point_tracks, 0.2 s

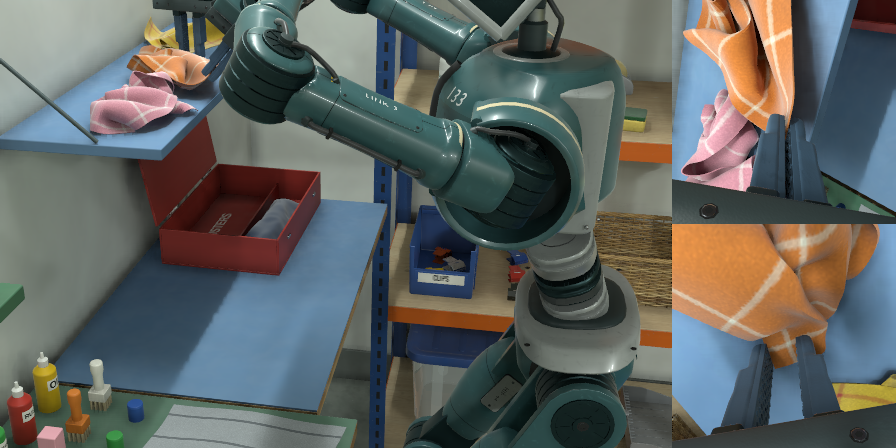R -245 -293 1586, 0 90 43, -93 -15 33, 19. L -181 -227 1374, -60 54 59, 74 65 16, 2. Base. Camera 799, 0 -91 -42
0: (185.9, -21.0, 1.534)
1: (201.3, 51.7, 1.579)
2: (181.0, 49.6, 1.592)
10: (257.2, 14.6, 1.303)
11: (218.0, 74.1, 1.376)
12: (206.7, 64.0, 1.372)
base: (0.000, 0.000, 0.000)

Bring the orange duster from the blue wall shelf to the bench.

0: (184.9, -17.9, 1.536)
1: (200.9, 54.5, 1.581)
2: (180.6, 52.5, 1.595)
10: (254.4, 15.3, 1.300)
11: (216.0, 74.7, 1.374)
12: (205.6, 65.5, 1.371)
